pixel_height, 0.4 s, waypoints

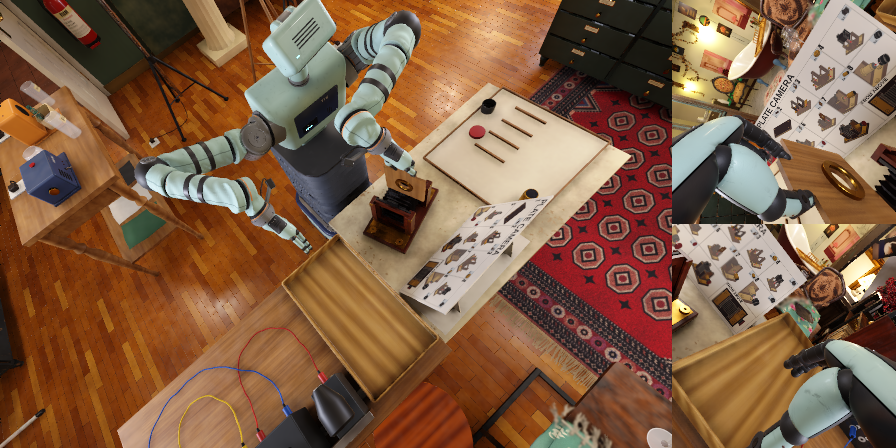R -267 746 305, 0 100 0, 77 0 -63, 81, tips 13 -10 103, 18 89 104, 3 90 105. L 43 682 449, 18 95 24, -83 1 56, 22, tips 15 -16 104, 13 -63 105, 5 -38 52. Base. Camera 1037, -18 89 41, 98 20 0

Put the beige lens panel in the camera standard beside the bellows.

R295238291500500500500t500500500 L387185315501493498485t500484497i501515497m500500501 B500500500
